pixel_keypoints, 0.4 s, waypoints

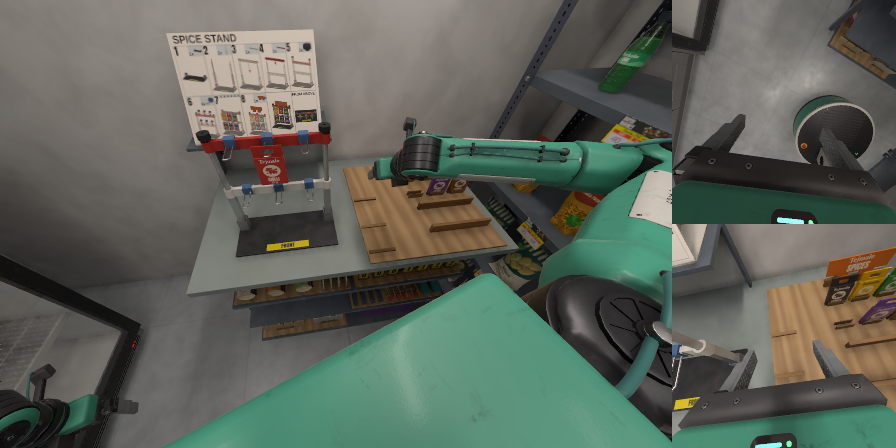R 147 -146 657, -11 -6 99, 99 -11 10, 83. L -521 442 497, 0 66 75, 90 -32 29, 110. Base. Head -26 49. Camera 1488, 0 -66 -75

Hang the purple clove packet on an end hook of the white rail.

R606413622570426602599422600 L214796500300771500230821500 E501500
